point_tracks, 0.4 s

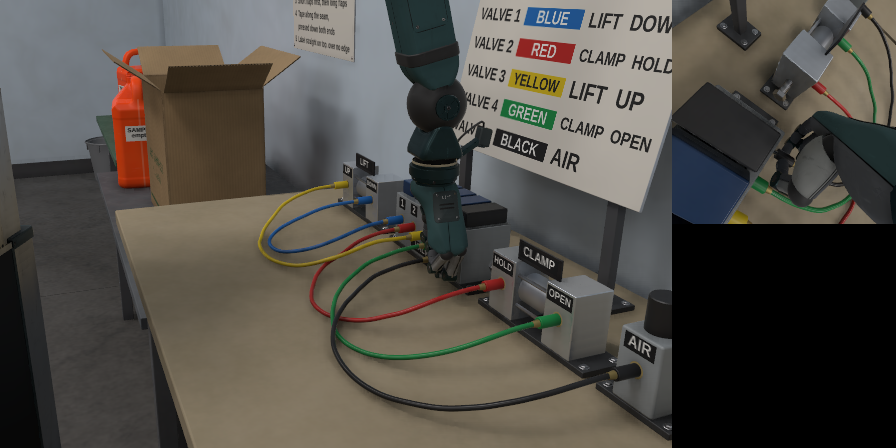R 137 56 1001, -15 57 81, 22 82 -54, 1, tips 17 35 105, 19 57 107, 6 45 63. Base. Camera 406, 1 -95 -32
0: (454.7, 213.1, 0.904)
1: (428.6, 255.8, 1.006)
2: (432.8, 268.1, 0.995)
3: (0.017, 0.035, 0.105)
4: (0.019, 0.057, 0.107)
5: (0.006, 0.045, 0.063)
base: (0.000, 0.000, 0.000)

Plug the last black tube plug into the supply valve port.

0: (452.5, 212.2, 0.903)
1: (427.0, 255.4, 1.006)
2: (431.0, 267.3, 0.995)
3: (0.021, 0.053, 0.096)
4: (0.023, 0.038, 0.094)
